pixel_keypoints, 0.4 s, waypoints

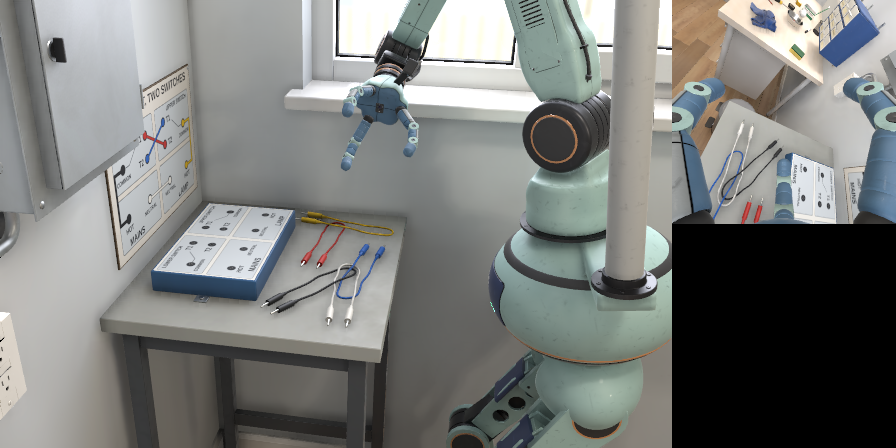R 54 -138 1179, -26 74 -62, -97 -21 16, 123, tips 0 -69 147, 60 35 147, -60 35 147. Base. Camera 1465, 1 -90 -43

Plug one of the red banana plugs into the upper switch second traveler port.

R533310511545385511488391541t500510500i484491500m516491500
